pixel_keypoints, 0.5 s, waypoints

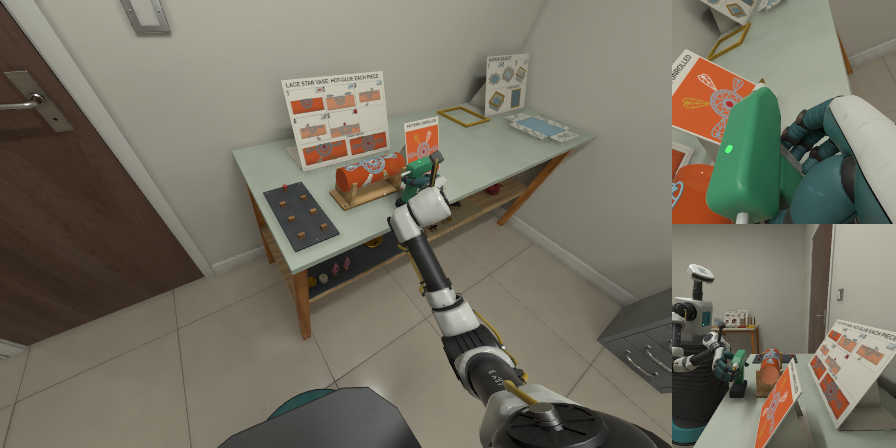R 249 -139 693, -31 -37 88, 95 -14 28, 52, tips 16 7 124, 21 73 125, 4 74 125, -12 68 122, -28 70 109. Base. Camera 502, 6 -67 -74

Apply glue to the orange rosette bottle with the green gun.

R606448507564436500592432512t499488500i500519500m500518500r500524500l500522500 B500500500
